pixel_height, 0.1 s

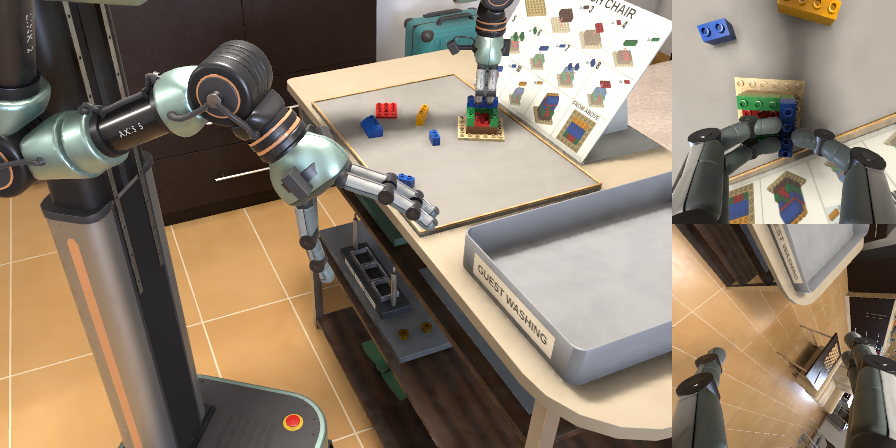R 27 469 607, 61 77 -17, 77 -63 -12, 126, tips 0 -75 146, 12 74 147, -12 74 147. L 291 642 1319, 0 100 0, 14 0 99, 9, tips 0 16 130, 12 -11 131, -12 -10 131. Base. Camera 712, -2 59 81, 100 3 0

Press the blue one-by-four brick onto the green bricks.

R372243243i500500500m500500500 L486102070500538500491t500492495i500506497m500506497 B500500500
